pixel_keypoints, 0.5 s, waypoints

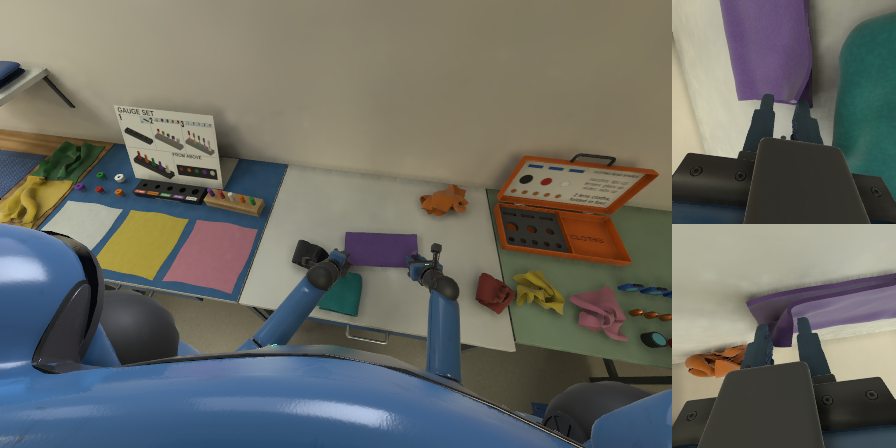R 276 125 897, -7 -24 97, -100 4 -6, 28. L 29 120 902, 33 -14 93, -33 91 25, 22. Base. Head 10 58. Camera 1668, 0 -53 -85

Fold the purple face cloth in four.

R599574455592552462574556463 L488566461498559466502543467 B500500500 E501500
